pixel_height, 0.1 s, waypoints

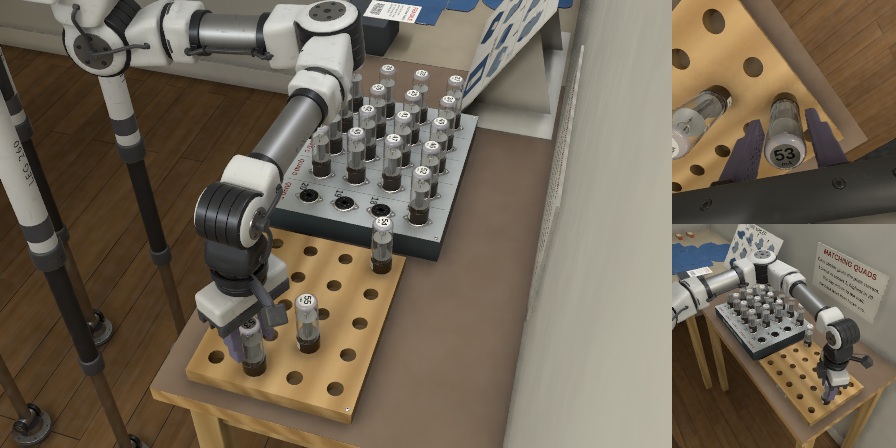R -121 784 597, 1 100 -1, -69 0 -72, 42. Base. Camera 861, -1 69 72, 100 1 0

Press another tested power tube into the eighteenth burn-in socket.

R251340074500500501479 B500500500
